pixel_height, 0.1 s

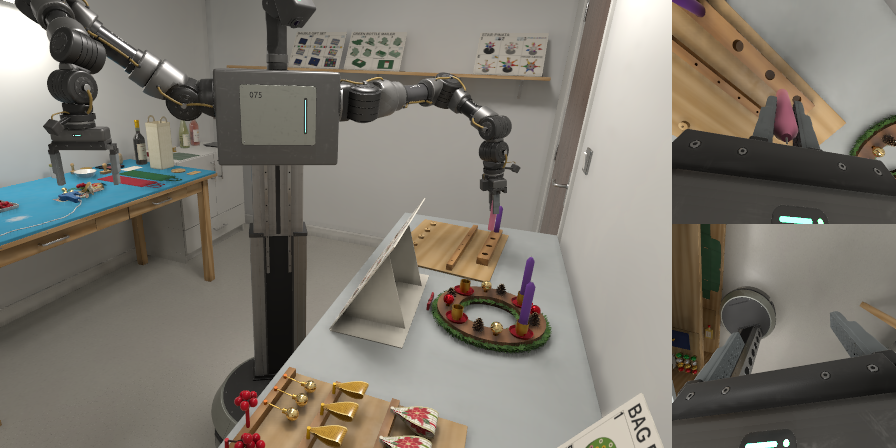R -572 270 974, 0 100 0, -99 0 -16, 110. L 576 457 1429, 18 98 1, 3 0 -100, 20. Base. Camera 645, 1 35 94, 100 -3 0

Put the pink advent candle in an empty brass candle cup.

R088179375 L491213188500506500480 B500500500
